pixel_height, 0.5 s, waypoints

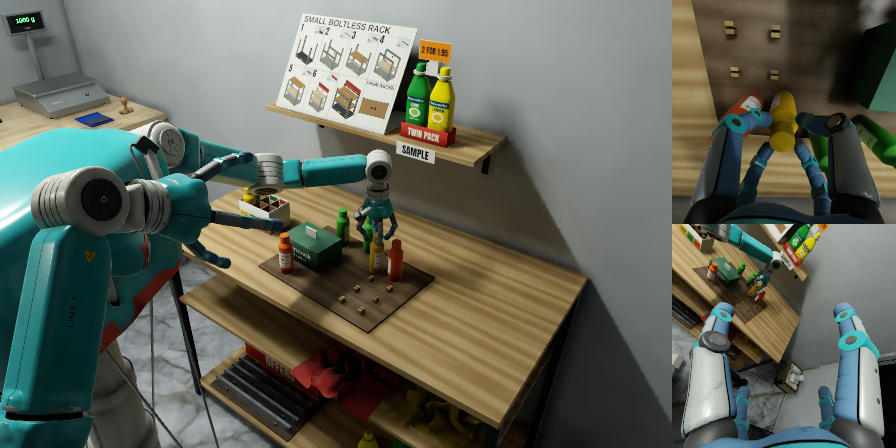R -140 345 595, 54 46 71, 81 -4 -58, 126, tips 0 -73 123, 72 0 123, 0 72 123, -72 0 123. L 105 780 1195, 1 100 -1, -99 1 -11, 38, tips 0 26 123, 26 0 123, 0 -26 123, -26 0 123. Base. Camera 905, -1 52 85, 100 1 0

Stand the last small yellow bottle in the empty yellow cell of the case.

R232210560500500500500 L376236125500500499488t500495500i495500500m500505500r506500500 B501500500
